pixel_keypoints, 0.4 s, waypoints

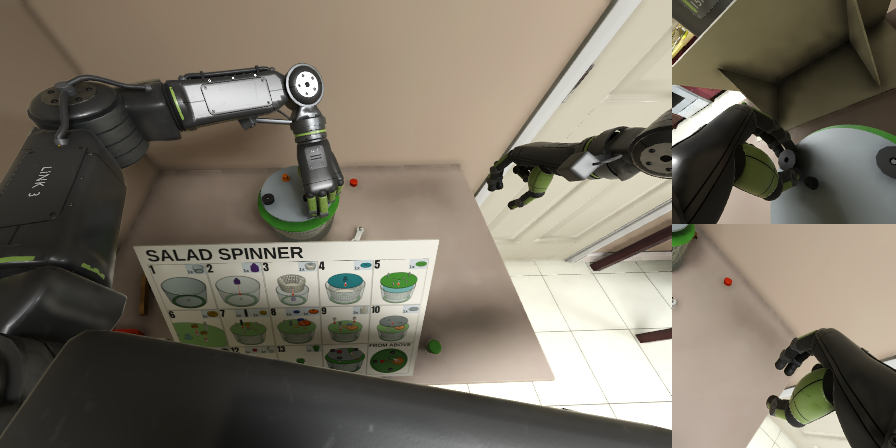R 328 -59 478, 0 56 83, -31 -79 54, 33, tips 15 23 124, 24 71 125, 7 70 125, -10 40 66, -21 39 60. L -43 -39 532, 1 55 84, -28 -80 53, 18, tips 15 -28 124, 24 -61 125, 6 -61 125, -10 -43 56, -22 -42 51. Base. Head 9 56. Camera 561, 0 -56 -83

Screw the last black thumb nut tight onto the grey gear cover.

R712376499677471496657438503t500500500m500500500r500500500l500500500 L475410500480466493479478507t499485496i498507498m500508497r500500500l500500500 B500500500
